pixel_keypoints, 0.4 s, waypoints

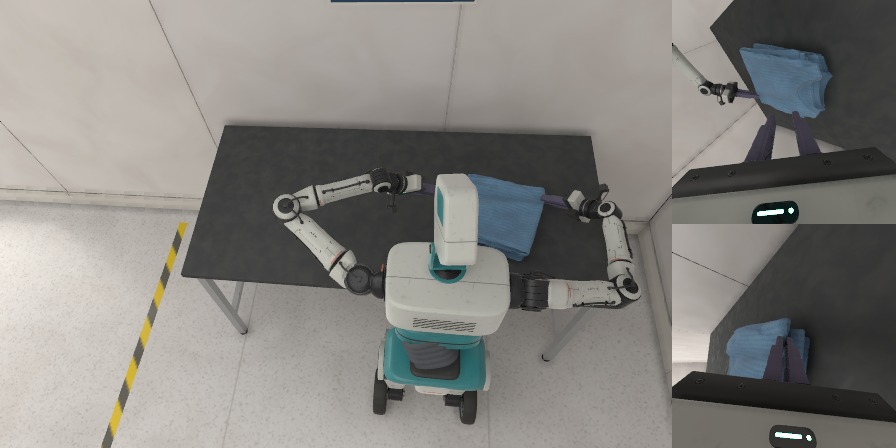R 783 -93 1922, -48 -21 85, 64 58 50, 6. L 336 -111 1755, 77 10 63, -64 10 77, 32. Base. Camera 2553, -9 -51 -86

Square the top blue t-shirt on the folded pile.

R734473497706462499708466496 L573443500 B500500500
